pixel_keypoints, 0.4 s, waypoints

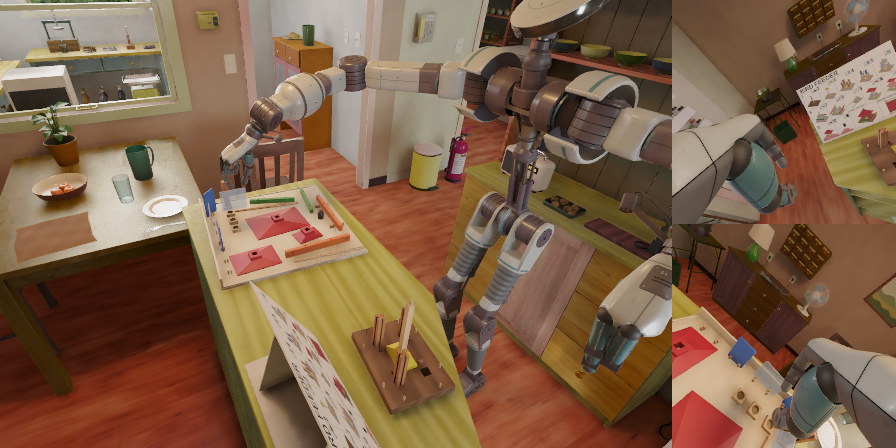R -344 -149 1341, -13 76 64, -85 25 -47, 15, tips 21 33 153, 23 83 155, 9 54 93. L 394 193 573, -3 83 56, 77 -34 54, 15, tips 21 -33 153, 23 -83 155, 8 -54 93. Base. Camera 822, 2 -83 -56

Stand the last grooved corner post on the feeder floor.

R385380560394420558381422559t500500500i500500500m500500500 L799606500765685498757701503t500500500i500501500m500500500 B500500500
